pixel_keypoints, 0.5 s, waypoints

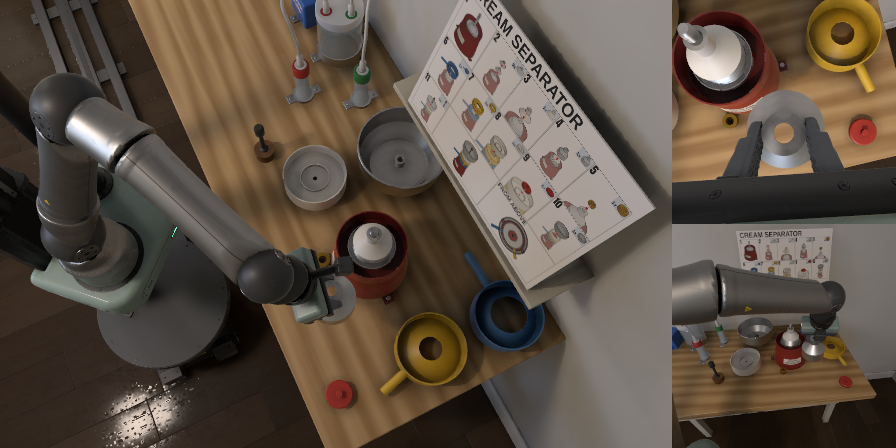R -10 118 947, 39 21 90, 28 90 -34, 38. Base. Camera 1934, -1 -35 -94

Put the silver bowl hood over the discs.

R502484429522483439535520442 B500500500
